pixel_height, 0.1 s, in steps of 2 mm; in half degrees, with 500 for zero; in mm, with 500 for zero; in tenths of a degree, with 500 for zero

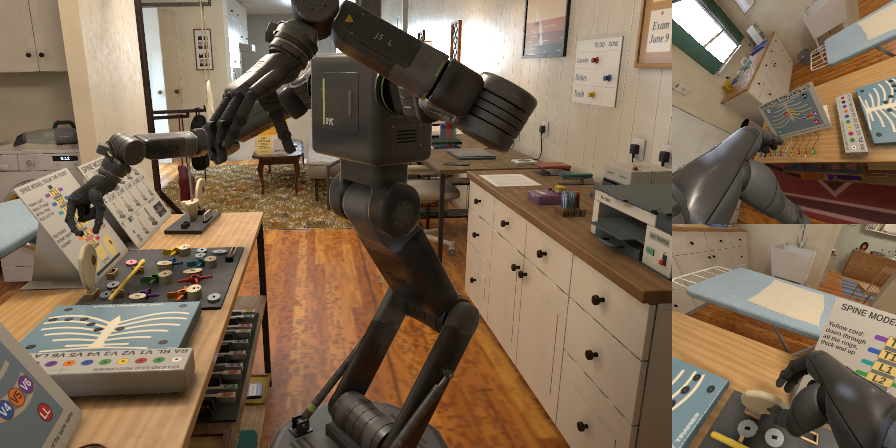R -609 369 1292, 10 91 -40, -99 10 -3, 25, tips 15 27 124, 24 67 126, 6 67 125, -10 40 66, -22 39 59. L -123 115 815, 1 100 -1, 84 0 54, 96, tips 15 12 123, 21 -106 124, 4 -106 125, -13 -107 122, -28 -104 102. Base. Camera 1297, 0 27 96, 100 2 0

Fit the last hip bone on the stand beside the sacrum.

R084239453498500499500t500500500i500500500m500500500r499500500l500500500 L253149591 B500500500
